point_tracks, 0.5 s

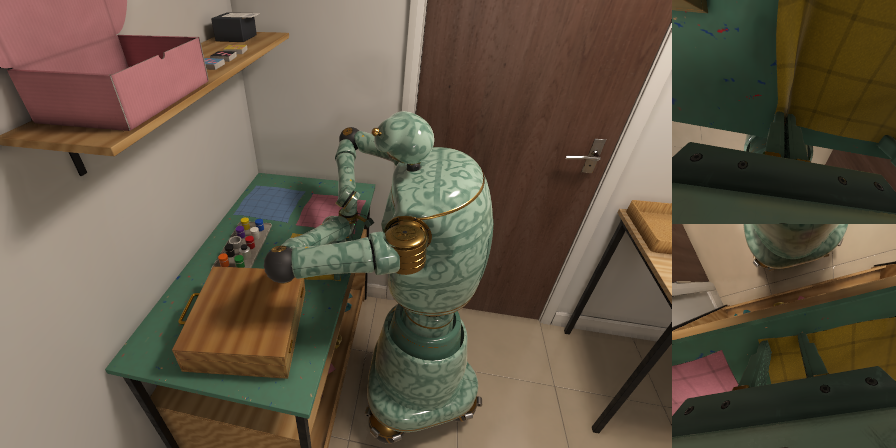R 47 79 1486, 2 80 60, -24 59 -77, 37. L 5 179 1355, 3 80 60, 24 -59 77, 3. Base. Camera 1750, -2 -80 -60
0: (347.2, 218.4, 1.414)
1: (349.0, 239.0, 1.508)
2: (345.7, 248.4, 1.464)
10: (335.5, 248.2, 1.282)
11: (337.3, 272.1, 1.363)
12: (335.8, 276.6, 1.346)
base: (0.000, 0.000, 0.000)

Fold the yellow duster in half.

0: (346.4, 220.6, 1.411)
1: (347.8, 242.6, 1.498)
2: (345.7, 248.8, 1.469)
10: (335.4, 248.6, 1.284)
11: (337.1, 272.7, 1.365)
12: (335.8, 276.6, 1.349)
